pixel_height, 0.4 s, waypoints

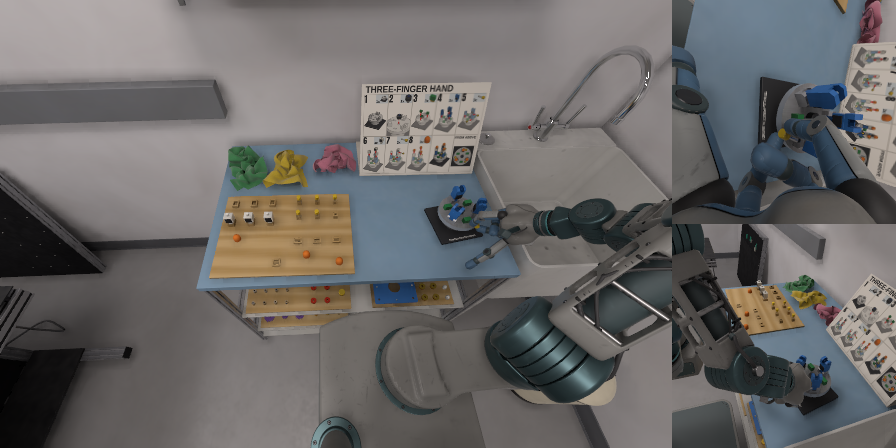R 414 646 420, -41 78 47, 46 -27 85, 83, tips 0 -126 136, 14 0 159, 0 -24 98, -14 0 160. Base. Head -2 57. Camera 731, 0 83 55, 100 0 0

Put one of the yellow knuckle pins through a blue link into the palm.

R478225086500498498501i489500494m500500501r513500494 B500500500 E499499
